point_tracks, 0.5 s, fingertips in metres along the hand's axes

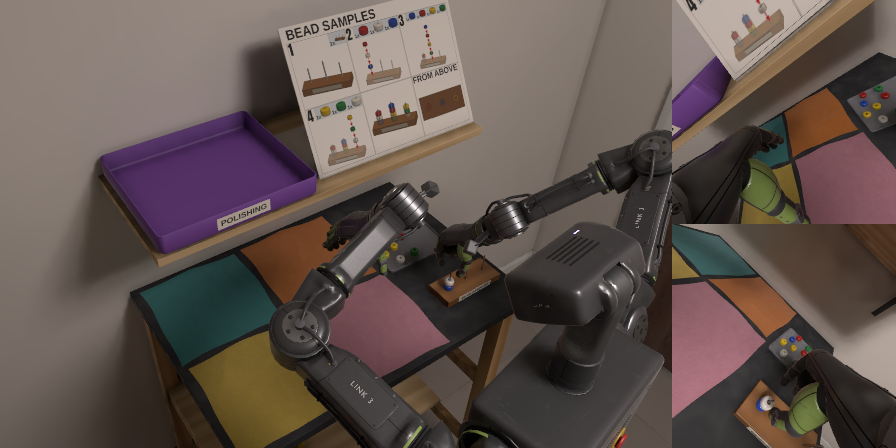R 264 98 1479, -2 76 64, -71 -47 53, 20, tips 15 22 124, 15 71 126, 7 43 74, -10 40 66, -21 39 59. L 51 63 1292, -2 76 65, 71 47 -53, 96, tips 15 12 123, 21 -106 124, 4 -106 125, -13 -107 122, -28 -104 102. Base. Camera 1119, 2 -76 -65
0: (457.2, 226.0, 1.402)
1: (456.6, 270.0, 1.469)
2: (442.8, 261.4, 1.490)
3 thumb: (0.015, 0.022, 0.124)
4 index: (0.015, 0.071, 0.126)
5 middle: (0.007, 0.043, 0.074)
6 ring: (-0.010, 0.040, 0.066)
7 little: (-0.021, 0.039, 0.059)
10: (362.9, 207.8, 1.214)
11: (381.7, 268.7, 1.262)
12: (339.5, 240.4, 1.323)
13 thumb: (0.015, 0.012, 0.123)
14 index: (0.021, -0.106, 0.124)
15 middle: (0.004, -0.106, 0.125)
16 ring: (-0.013, -0.107, 0.122)
17 little: (-0.028, -0.104, 0.102)
base: (0.000, 0.000, 0.000)

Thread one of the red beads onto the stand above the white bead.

0: (439.8, 205.7, 1.446)
1: (440.5, 249.1, 1.514)
2: (426.5, 241.7, 1.533)
3 thumb: (0.015, 0.023, 0.124)
5 middle: (0.006, 0.043, 0.073)
7 little: (-0.021, 0.039, 0.058)
10: (362.7, 207.7, 1.215)
11: (381.5, 268.5, 1.262)
12: (339.3, 240.2, 1.323)
